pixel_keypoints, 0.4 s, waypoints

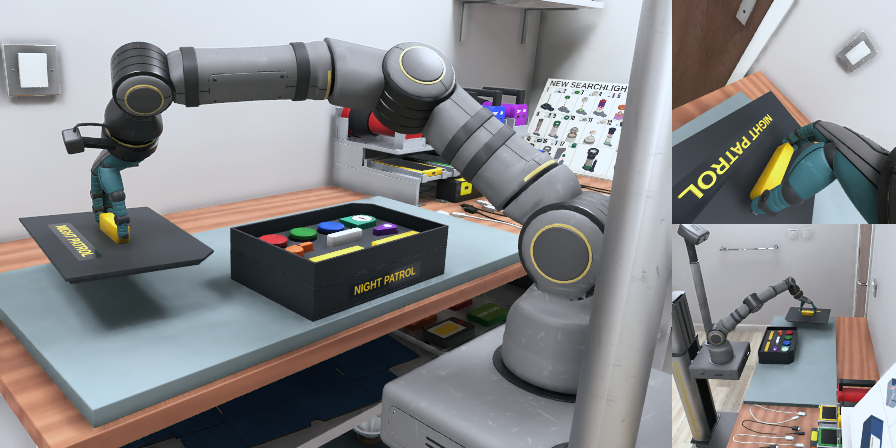R -292 -3 801, -3 96 28, -59 -25 77, 72, tips 13 -3 105, 18 82 105, 3 82 106. Base. Camera 360, 4 -96 -29

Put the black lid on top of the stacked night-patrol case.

R329324515354467536313453495t500516501i499489501m500495500 B500500500
